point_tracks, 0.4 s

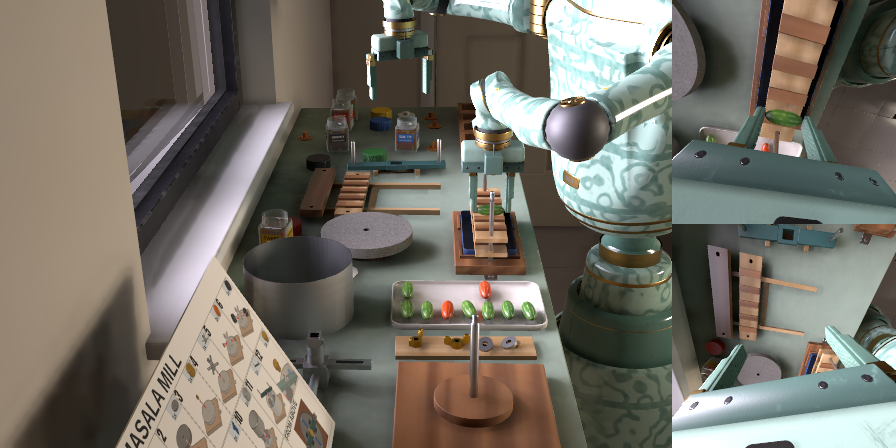R 137 -285 1955, 4 92 39, 96 -14 25, 110. L 289 -36 1709, 4 91 41, 99 0 -10, 52. Base. Camera 774, -4 -92 -40
0: (398.6, 33.3, 1.908)
1: (370.3, 92.8, 1.939)
2: (427.5, 86.2, 1.971)
10: (491.8, 143.2, 1.660)
11: (509.2, 204.0, 1.706)
12: (470.4, 203.9, 1.713)
base: (0.000, 0.000, 0.000)

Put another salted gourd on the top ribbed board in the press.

0: (398.6, 33.4, 1.908)
1: (370.3, 92.9, 1.939)
2: (427.5, 86.2, 1.971)
10: (491.9, 153.5, 1.670)
11: (508.0, 214.0, 1.716)
12: (470.5, 213.7, 1.722)
